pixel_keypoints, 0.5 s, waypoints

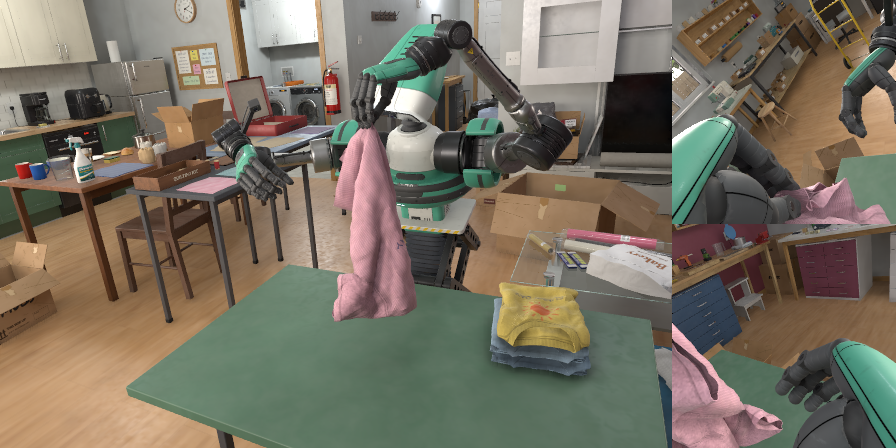R -116 -91 1063, 81 58 -2, -20 25 -95, 49, tips 15 14 125, 21 78 125, 4 79 125, -13 79 121, -27 80 110. L 58 -199 929, -28 91 29, 95 23 21, 0, tips 13 -40 125, 19 -53 126, 4 -52 126, -13 -47 122, -28 -49 109. Base. Camera 628, -9 -94 -34

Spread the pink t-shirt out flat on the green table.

R405406444460431451455447457t500502500i500500500m500498500r500500500l500500500 L548252500t504476490i502515494m501507497r500499500l500500500 B500500499
